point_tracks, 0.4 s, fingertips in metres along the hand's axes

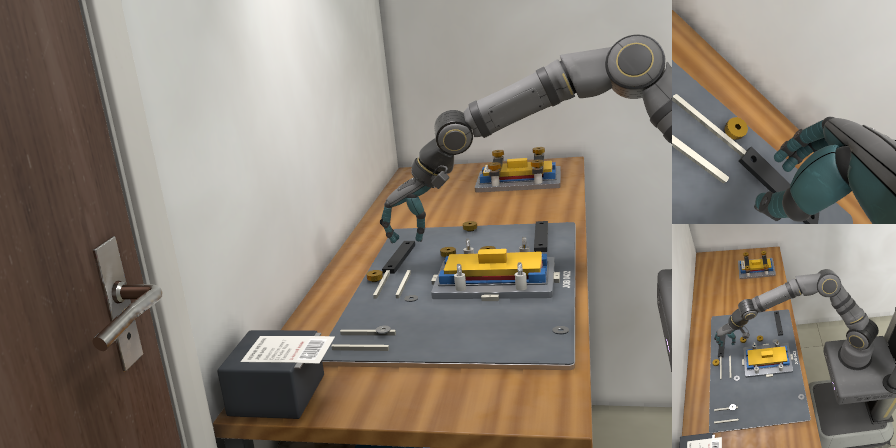R 130 22 1486, 14 94 30, -92 1 40, 35, tips 12 15 105, 18 63 106, 4 62 106. Base. Camera 1338, -14 -94 -31
0: (397.4, 172.7, 1.449)
1: (419.2, 234.7, 1.475)
2: (391.2, 234.8, 1.496)
3 thumb: (0.012, 0.015, 0.105)
4 index: (0.018, 0.063, 0.106)
5 middle: (0.004, 0.062, 0.106)
base: (0.000, 0.000, 0.000)

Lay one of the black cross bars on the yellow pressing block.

0: (383.6, 174.8, 1.477)
1: (404.7, 235.5, 1.504)
2: (377.3, 235.5, 1.525)
5 middle: (0.004, 0.063, 0.106)
